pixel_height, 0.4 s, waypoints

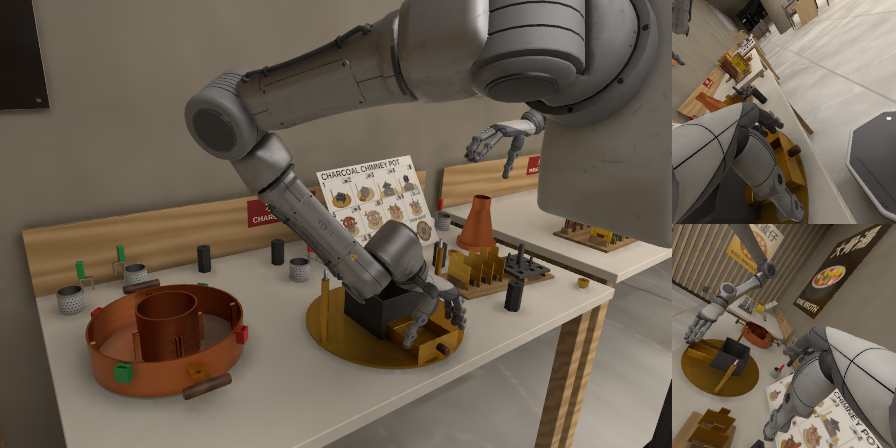R 408 257 1188, -39 91 -15, -85 -42 -31, 104, tips 9 -10 133, 25 112 135, 7 113 135, -11 113 131. L 208 502 786, 2 100 4, -81 4 -58, 104, tips 8 15 130, 25 -117 132, 7 -118 133, -12 -118 128. Base. Camera 577, 1 34 94, 100 -3 0

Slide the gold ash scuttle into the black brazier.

R491165321500500500500r500500500 L443365050496501502500t500500500i500501500 B500500500
